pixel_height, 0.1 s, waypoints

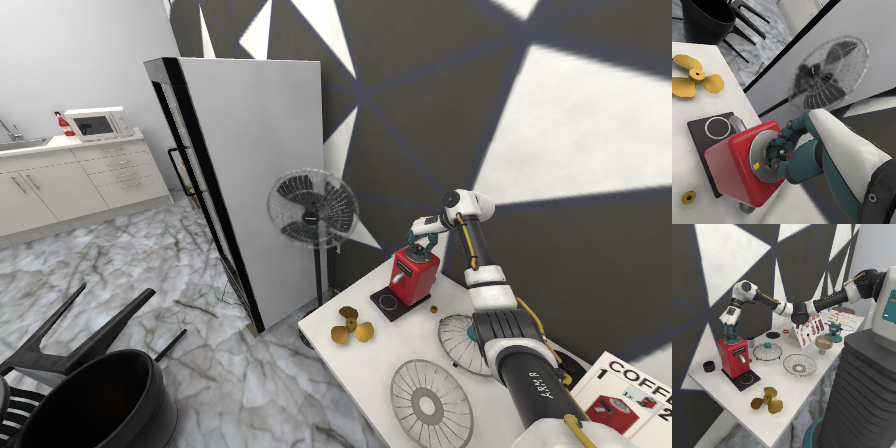R 279 491 573, 8 99 15, -90 0 44, 18, tips 16 28 124, 24 61 125, 6 61 126, -10 43 56, -22 42 50. Base. Camera 726, 0 57 83, 100 0 0

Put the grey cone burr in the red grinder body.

R418247235501498500486t500507498i499496499m500497499r500499500l501499501 B500500500
